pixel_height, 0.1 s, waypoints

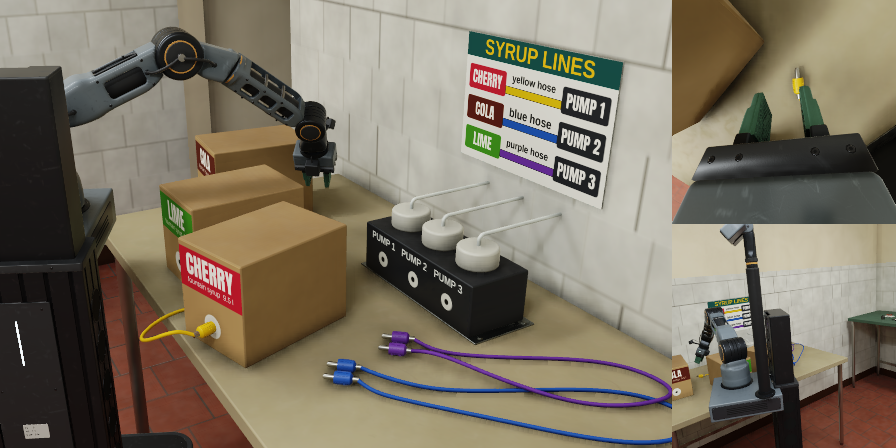R -43 614 1742, 7 88 47, 98 1 -17, 36. Base. Camera 751, 0 39 92, 100 0 0

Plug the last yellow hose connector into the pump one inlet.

R322194096499500499500 B500500501
